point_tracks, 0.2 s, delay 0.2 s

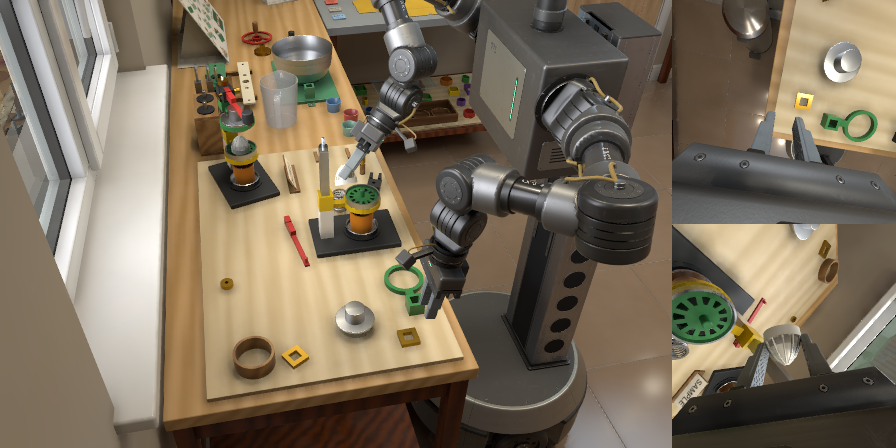R 23 -114 1424, -57 80 15, -12 10 -99, 46. L 174 154 1200, -15 78 60, -16 -62 77, 26. Base. Camera 1046, -2 -77 -63
0: (376.5, 127.8, 1.405)
1: (346.7, 171.9, 1.456)
2: (343.6, 172.5, 1.391)
10: (444.0, 257.0, 1.128)
11: (424.3, 296.2, 1.217)
12: (431.0, 313.7, 1.183)
base: (0.000, 0.000, 0.000)

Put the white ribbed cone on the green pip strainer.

0: (386.6, 131.3, 1.449)
1: (351.2, 170.9, 1.489)
2: (364.0, 180.1, 1.436)
10: (444.0, 257.0, 1.128)
11: (424.3, 296.3, 1.218)
12: (431.0, 313.7, 1.183)
base: (0.000, 0.000, -0.001)
